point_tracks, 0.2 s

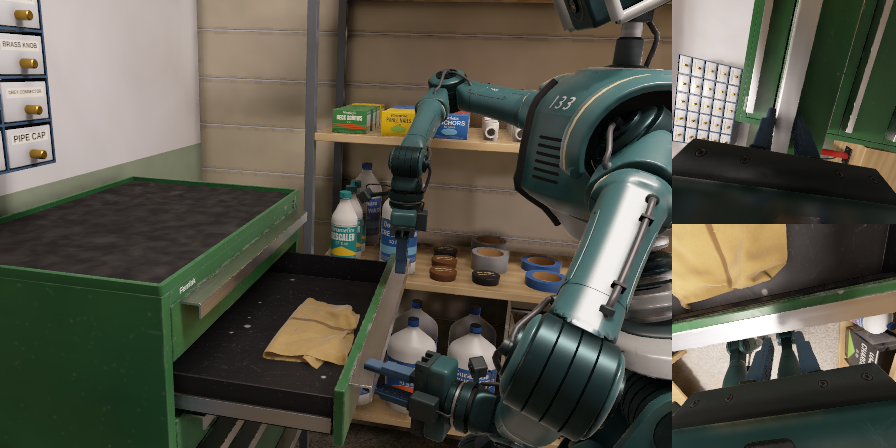R 132 81 1157, -3 96 27, 18 -26 95, 30. L 56 227 853, -86 -16 49, -3 96 26, 24. Base. Camera 1265, 3 -96 -26
0: (404.1, 205.6, 1.125)
1: (399.2, 267.3, 1.133)
2: (401.0, 259.3, 1.181)
10: (449.1, 400.4, 0.795)
11: (371.6, 388.0, 0.859)
12: (373.1, 361.8, 0.848)
base: (0.000, 0.000, 0.000)

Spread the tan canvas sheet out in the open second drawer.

0: (404.0, 205.7, 1.125)
1: (399.2, 267.4, 1.133)
2: (401.0, 259.3, 1.181)
10: (445.3, 399.3, 0.797)
11: (368.6, 380.0, 0.858)
12: (369.3, 368.1, 0.853)
base: (-0.006, 0.000, 0.000)
